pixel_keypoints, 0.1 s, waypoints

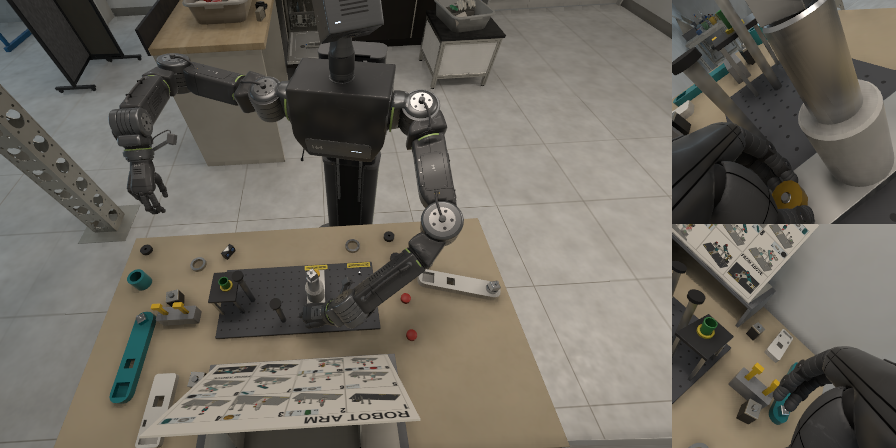R -461 -59 813, 3 58 81, 5 81 -58, 40, tips 12 13 104, 20 65 105, 6 65 105, -8 34 55, -18 33 50. L -57 264 895, 3 43 90, 100 0 -4, 19, tips 17 -24 104, 19 -55 105, 5 -56 104, -9 -36 47, -18 -35 43. Base. Camera 899, -3 -58 -81

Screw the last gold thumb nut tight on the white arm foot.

R301416500t500500500i500499500r500500499l500500500 L474623500484634499476633500t489478491i499510497m501509497r500500500l501501501 B500500500
